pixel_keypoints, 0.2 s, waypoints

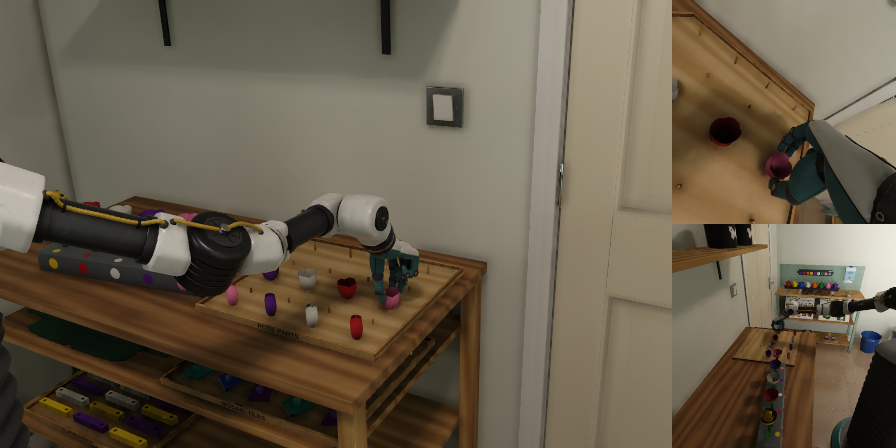R 105 131 1420, 6 93 36, 54 -33 77, 39, tips 15 20 124, 24 73 125, 6 73 125, -10 40 66, -21 39 59. Base. Camera 693, -5 -93 -37

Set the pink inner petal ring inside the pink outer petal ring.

R550513500546606502558591498t500504500i500495500m500495500r500500500l500500500 B500499500
